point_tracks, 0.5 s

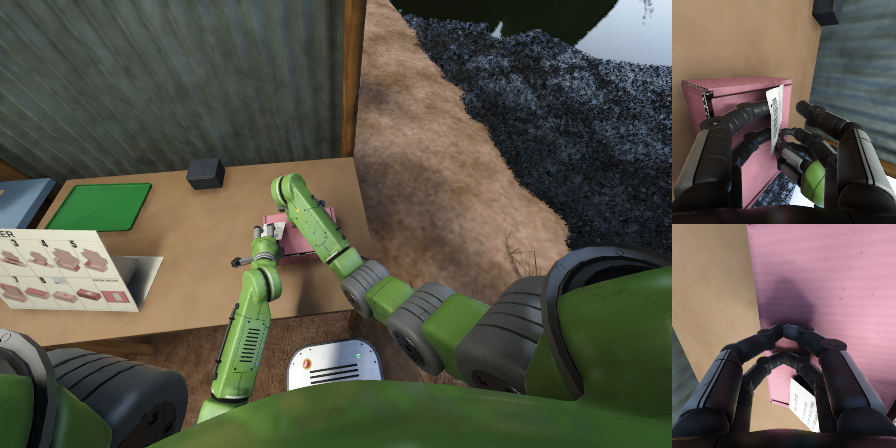R -130 -24 853, -5 24 97, 14 96 -23, 0, tips 18 -5 146, 18 4 146, -18 4 145, -18 -6 145. L -213 38 753, -19 -39 90, -13 -90 -42, 26, tips 18 20 146, 18 -21 145, -18 -20 146, -18 20 146. Base. Camera 807, 0 -52 -85
0: (294.9, 205.8, 0.736)
1: (298.5, 213.6, 0.855)
2: (299.1, 218.9, 0.850)
3: (0.018, -0.005, 0.146)
4: (0.018, 0.004, 0.146)
5: (-0.018, 0.004, 0.145)
6: (-0.018, -0.006, 0.145)
10: (265.0, 254.2, 0.645)
11: (266.0, 228.5, 0.744)
12: (269.5, 241.2, 0.763)
13: (0.018, 0.020, 0.146)
14: (0.018, -0.021, 0.145)
15: (-0.018, -0.020, 0.146)
16: (-0.018, 0.020, 0.146)
base: (0.000, 0.000, 0.000)

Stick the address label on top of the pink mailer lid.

0: (295.7, 206.9, 0.743)
1: (299.2, 214.8, 0.861)
2: (299.8, 220.2, 0.856)
3: (0.018, 0.021, 0.130)
4: (0.018, -0.031, 0.121)
5: (-0.018, -0.029, 0.122)
6: (-0.018, 0.027, 0.123)
10: (223.7, 221.9, 0.626)
11: (235.4, 208.8, 0.740)
12: (238.2, 222.4, 0.748)
14: (0.018, -0.019, 0.147)
